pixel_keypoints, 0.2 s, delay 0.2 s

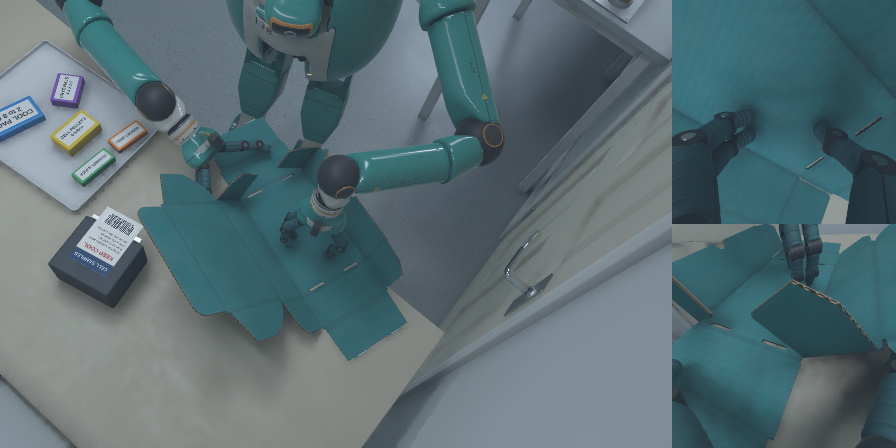R -190 -73 1225, 64 67 37, -51 73 -45, 126, tips 0 -102 125, 12 103 129, -12 102 129. L -52 42 1194, -24 52 82, 92 39 2, 59, tips 0 39 145, 12 -37 146, -12 -37 147. Base. Camera 1963, 17 -42 -89

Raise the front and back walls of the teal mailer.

R386368509445403503402469507t500500500i500500500m500500500 L486486506492545506452520506t500500500i500499500m500499500
